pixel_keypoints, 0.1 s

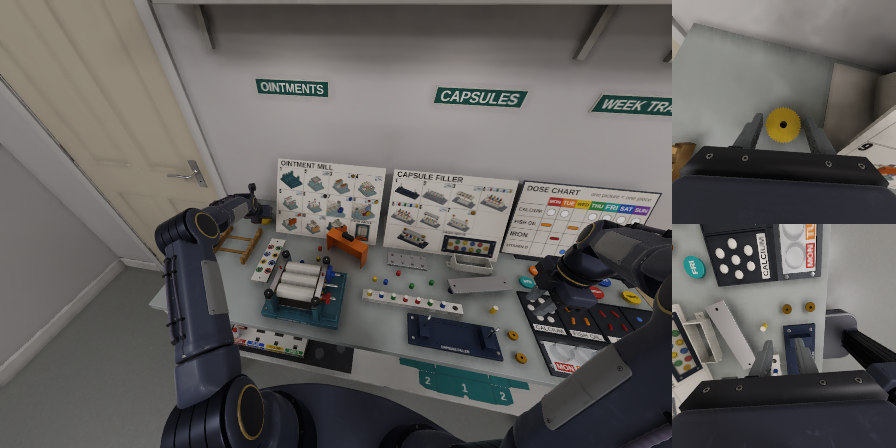R 492 196 567, -1 72 69, -18 68 -71, 31. L -310 -31 1002, 0 18 98, 100 1 0, 59. Base. Camera 707, 0 -72 -69

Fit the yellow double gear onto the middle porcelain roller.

R732576500 L419480506437490505419490505 B500500500
